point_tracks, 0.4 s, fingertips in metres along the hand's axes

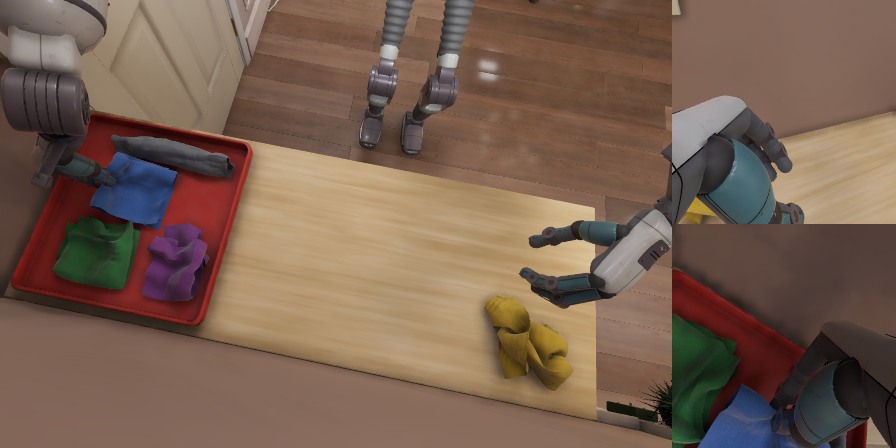R -463 -89 731, 19 32 93, -96 -15 25, 0, tips 21 48 153, 30 64 155, 6 60 153. L 329 56 604, -57 5 82, 32 -90 28, 38, tips 22 -29 154, 30 -87 155, 5 -88 155. Base. Camera 765, 3 -29 -96
0: (44.4, 146.7, 0.620)
1: (104.3, 178.6, 0.729)
2: (96.1, 177.4, 0.734)
3 thumb: (0.021, 0.048, 0.153)
4 index: (0.030, 0.064, 0.155)
5 middle: (0.006, 0.060, 0.153)
10: (626.5, 259.8, 0.505)
11: (540.1, 241.3, 0.612)
12: (534.0, 274.3, 0.596)
13 thumb: (0.022, -0.029, 0.154)
14 index: (0.030, -0.087, 0.155)
15 middle: (0.005, -0.088, 0.155)
base: (0.000, 0.000, 0.000)

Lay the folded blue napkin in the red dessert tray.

0: (37.0, 147.4, 0.631)
1: (95.3, 178.7, 0.741)
2: (87.0, 177.4, 0.745)
3 thumb: (0.026, 0.083, 0.137)
4 index: (0.029, 0.040, 0.144)
5 middle: (0.007, 0.052, 0.148)
10: (626.6, 260.0, 0.505)
11: (540.1, 241.3, 0.612)
12: (534.0, 274.4, 0.596)
